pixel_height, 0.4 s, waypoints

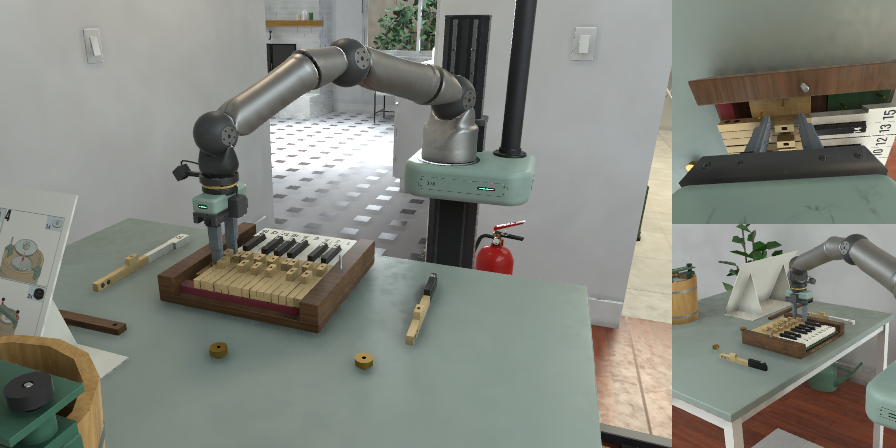R -209 402 945, 0 100 0, 37 0 93, 38. Base. Camera 464, 0 34 94, 100 0 0

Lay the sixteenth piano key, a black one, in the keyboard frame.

R237235098501500500500 B500500500
